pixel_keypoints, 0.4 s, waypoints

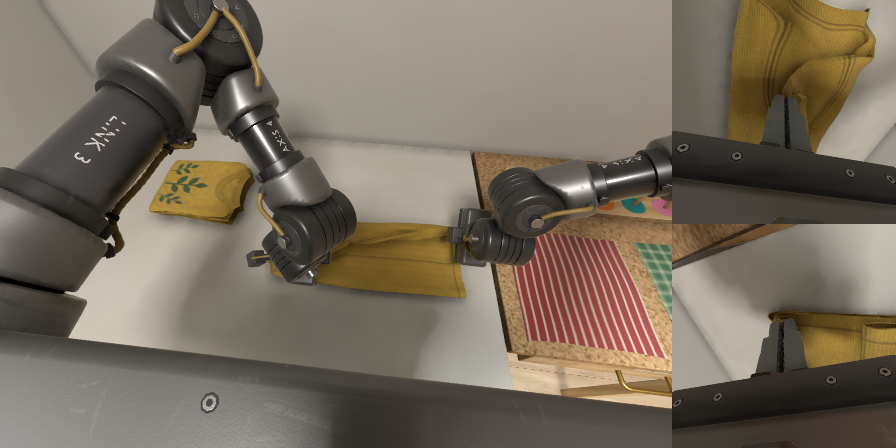R 279 23 675, 6 -3 100, -10 99 3, 4. L -49 69 628, 5 15 99, 10 -98 14, 2. Base. Head 6 57. Camera 608, 0 -54 -84

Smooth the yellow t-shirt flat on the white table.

R639519500618504500617523500 L468543493477537495476557493 B500500500
